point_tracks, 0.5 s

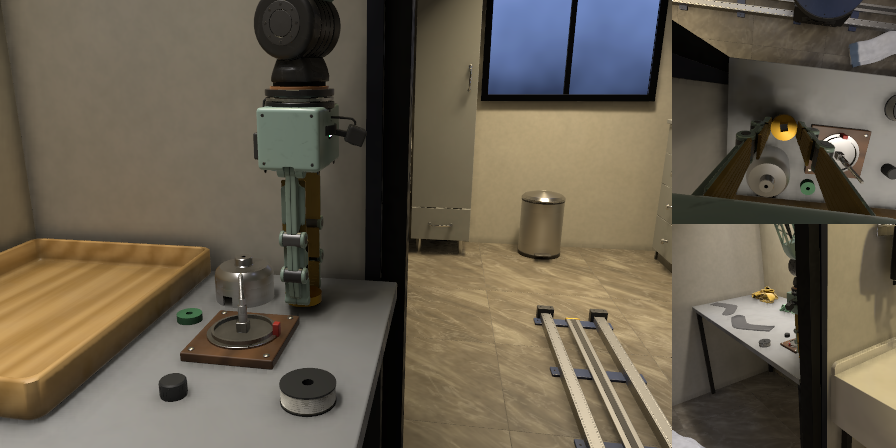R -46 77 806, 0 97 26, -22 26 -94, 50. Base. Camera 1108, -1 -96 -26
0: (300.8, 194.5, 0.774)
1: (308.9, 269.5, 0.839)
2: (295.5, 286.8, 0.773)
base: (0.000, 0.000, 0.000)

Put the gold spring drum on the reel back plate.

0: (268.2, 141.0, 0.700)
1: (281.0, 229.0, 0.759)
2: (261.3, 241.7, 0.704)
